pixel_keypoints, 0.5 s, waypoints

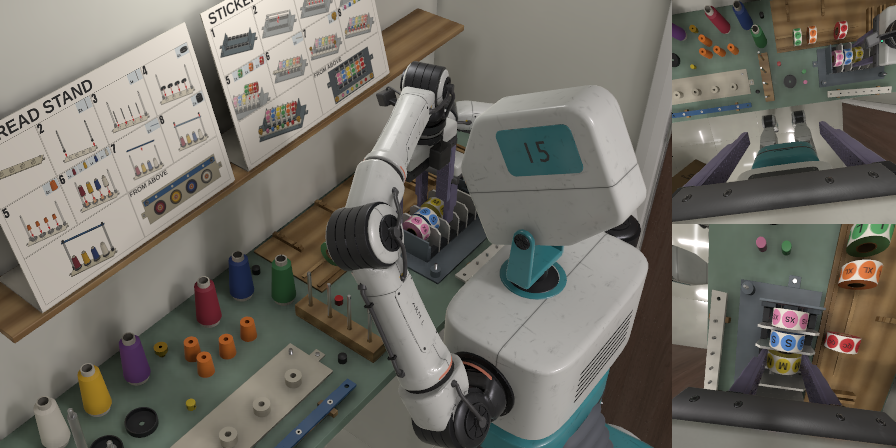R 214 -28 2032, 3 75 66, -77 -41 49, 57. L 141 -17 1589, 2 75 66, 64 -52 57, 128. Base. Camera 1382, -2 -75 -66

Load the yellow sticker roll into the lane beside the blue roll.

R599418502614495501581471504
